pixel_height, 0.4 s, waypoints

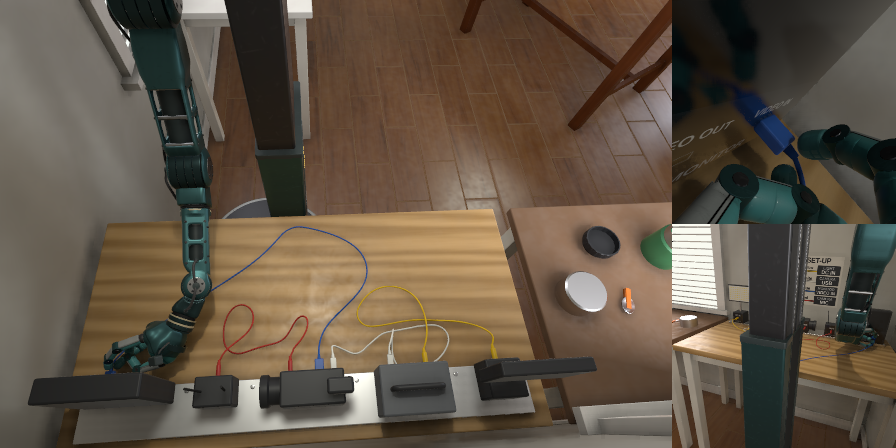R -446 918 112, -85 19 -48, -51 -14 85, 26, tips 0 29 103, 17 10 149, -13 8 149. Base. Camera 967, 3 89 46, 100 -3 0

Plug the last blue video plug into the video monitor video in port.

R116367049500500500499t500501503i496498503m499501503 B500500500
